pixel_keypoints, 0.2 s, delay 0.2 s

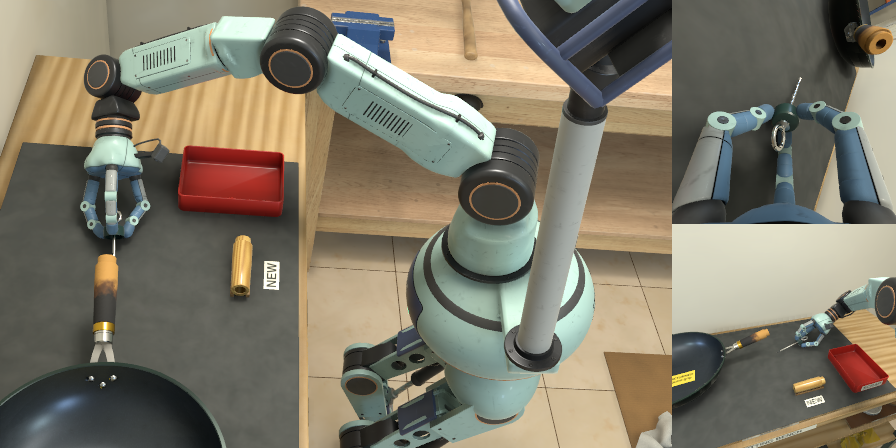R -361 7 1411, 4 98 -17, -77 -8 -63, 28, tips 0 -21 146, 21 12 146, -17 11 146. Base. Camera 1102, 13 -69 -72

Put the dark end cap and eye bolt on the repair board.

R279401503288508500270507507t500502499i497499499m503498499 B500500500
